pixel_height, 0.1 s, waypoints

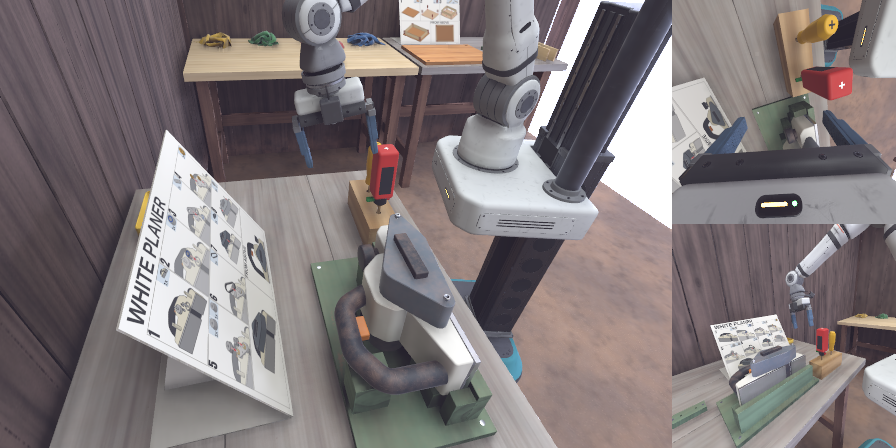R 23 315 595, 25 97 1, 97 -24 8, 110. Base. Camera 537, 3 63 78, 100 -4 0

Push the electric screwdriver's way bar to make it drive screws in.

R335147220502486498500 B500500500
